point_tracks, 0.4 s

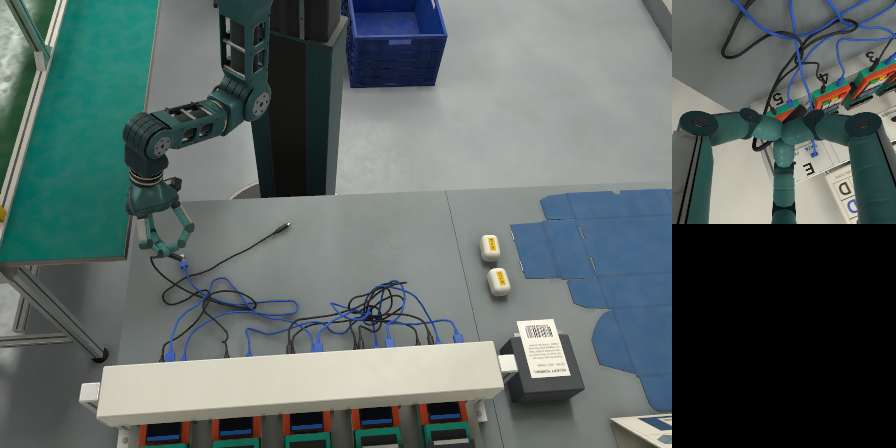R -326 60 1060, 22 94 26, 68 5 -74, 2, tips 0 -10 137, 6 3 134, -9 5 137. Base. Camera 1086, 4 -52 -85
0: (149.3, 195.3, 1.028)
1: (165.7, 253.4, 1.068)
2: (170.7, 254.4, 1.052)
3: (0.000, -0.010, 0.137)
4: (0.006, 0.003, 0.134)
5: (-0.009, 0.005, 0.137)
base: (0.000, 0.000, 0.000)

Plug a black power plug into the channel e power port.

0: (150.1, 198.0, 1.022)
1: (162.5, 259.3, 1.046)
2: (164.3, 260.3, 1.028)
3: (0.000, -0.005, 0.133)
4: (0.003, 0.001, 0.132)
5: (-0.001, 0.000, 0.131)
